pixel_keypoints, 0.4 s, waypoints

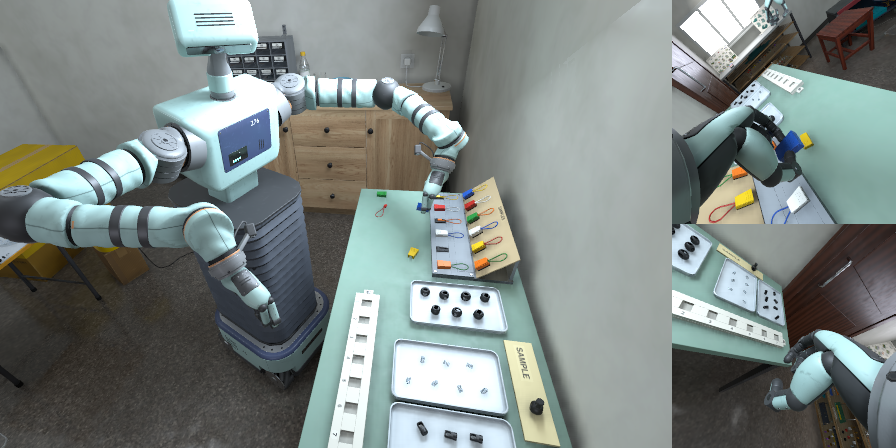R -134 178 639, 6 78 62, 70 41 -59, 16, tips 14 19 91, 14 60 92, 5 36 62. L 246 -41 954, -8 76 65, 33 -59 73, 8, tips 15 -24 90, 15 -52 92, 5 -37 54. Base. Camera 688, -6 -78 -62

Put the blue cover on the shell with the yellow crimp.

R416571502423628504435647499t500500500m500500500 L598422502587473498585479505t501490495i502511494m500500501 B514598573
